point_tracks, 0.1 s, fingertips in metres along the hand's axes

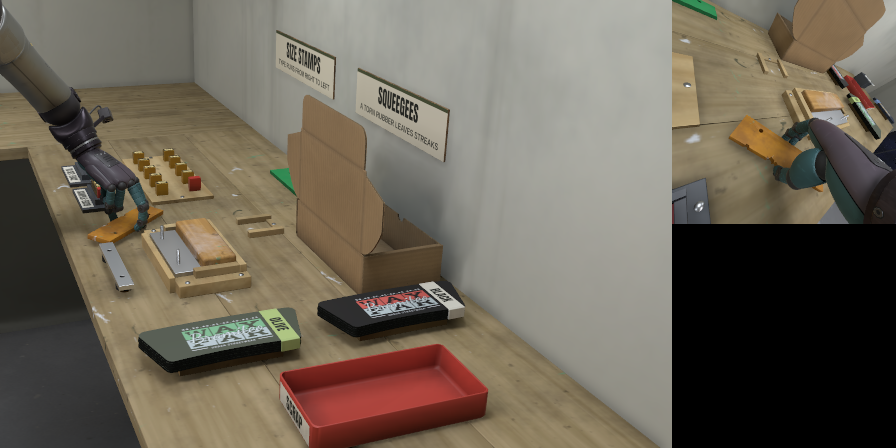R -409 -11 1630, -5 93 37, 92 18 -33, 43, tips 14 35 125, 21 92 126, 4 93 125, -10 43 56, -22 42 51. Base. Camera 631, 4 -93 -37
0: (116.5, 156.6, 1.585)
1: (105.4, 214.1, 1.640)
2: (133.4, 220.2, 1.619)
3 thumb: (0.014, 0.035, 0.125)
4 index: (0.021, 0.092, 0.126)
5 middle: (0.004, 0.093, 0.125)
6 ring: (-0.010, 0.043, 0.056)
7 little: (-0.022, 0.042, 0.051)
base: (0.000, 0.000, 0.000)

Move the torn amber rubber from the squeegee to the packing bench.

0: (116.6, 159.3, 1.587)
1: (108.8, 217.3, 1.640)
2: (130.2, 221.9, 1.624)
3 thumb: (0.017, 0.052, 0.120)
4 index: (0.021, 0.079, 0.126)
5 middle: (0.004, 0.087, 0.125)
6 ring: (-0.010, 0.043, 0.055)
7 little: (-0.021, 0.041, 0.052)
